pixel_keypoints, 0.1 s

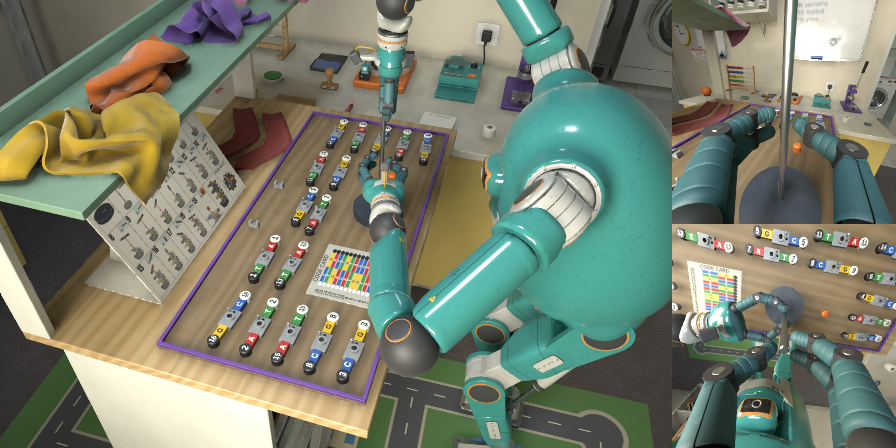R 110 -243 1238, 0 75 66, 8 -66 75, 14, tips 0 -16 146, 12 15 147, -12 14 146. L 103 -141 1322, 1 -66 75, 100 1 0, 18, tips 0 18 145, 12 -17 147, -12 -17 146. Base. Camera 930, 0 -75 -66

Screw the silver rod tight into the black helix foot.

R554251500551336498549322502t500500500i500500500m500501500 L547455500554407500535406500t500500500i500500500m500500500 B500500500
